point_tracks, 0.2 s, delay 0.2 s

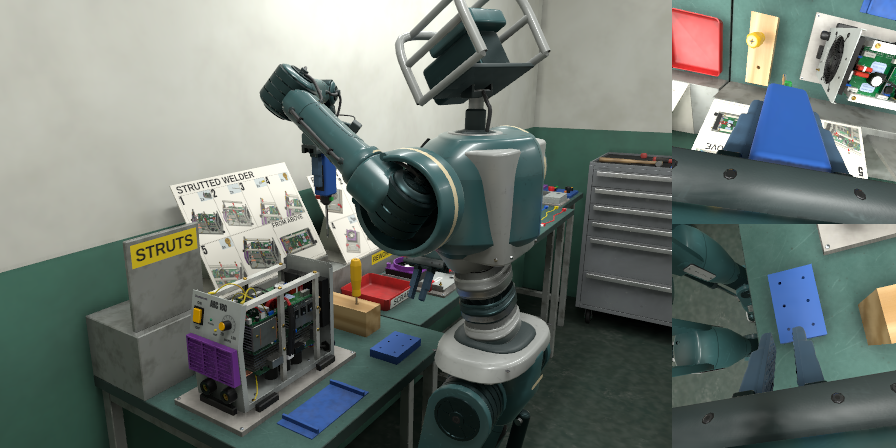R 204 177 1443, -32 92 -23, -81 -14 57, 19. L -27 -109 1412, 3 95 30, -61 25 -75, 42. Base. Camera 1480, -2 -97 -26
0: (429.5, 249.2, 1.470)
1: (423.1, 295.4, 1.431)
2: (409.3, 292.2, 1.454)
10: (322.2, 129.8, 1.376)
11: (315.8, 181.3, 1.389)
12: (331.6, 176.4, 1.435)
base: (0.000, 0.000, 0.000)

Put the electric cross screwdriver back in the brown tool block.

0: (429.6, 249.2, 1.469)
1: (423.2, 295.4, 1.431)
2: (409.4, 292.2, 1.453)
10: (324.6, 137.3, 1.410)
11: (322.2, 187.4, 1.422)
12: (329.3, 182.8, 1.469)
